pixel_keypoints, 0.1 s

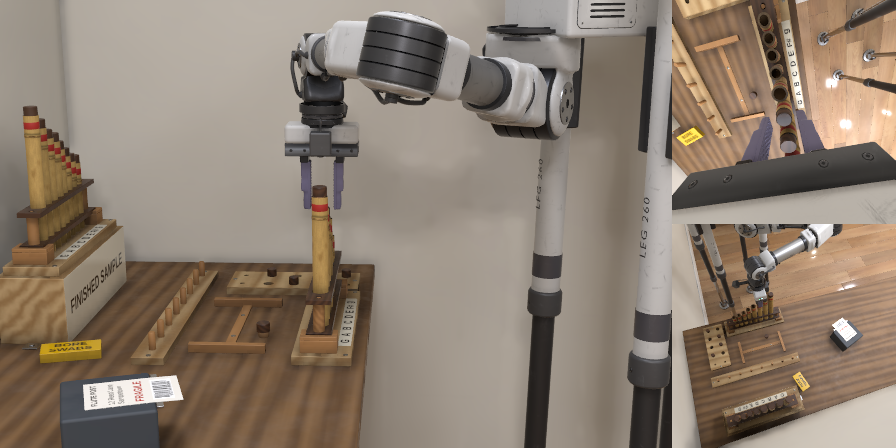R -21 -36 1529, 0 97 24, 100 1 -6, 35. Base. Camera 1308, -1 -97 -24

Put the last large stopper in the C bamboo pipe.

R482326500464440500502441500
